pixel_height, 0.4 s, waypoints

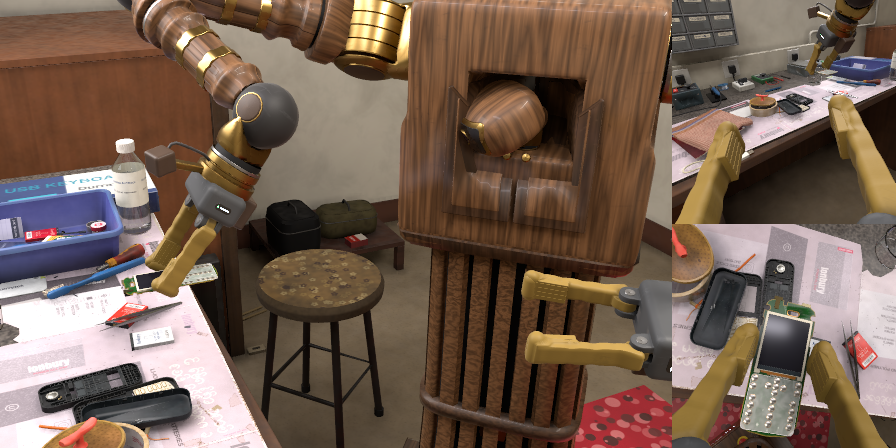R -196 389 730, -56 80 -21, -35 0 94, 42. L 184 349 564, -98 -3 17, 17 -17 97, 70. Camera 521, 0 41 91, 100 0 0

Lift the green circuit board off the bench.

R205286136500498499490 L529333150494482508500
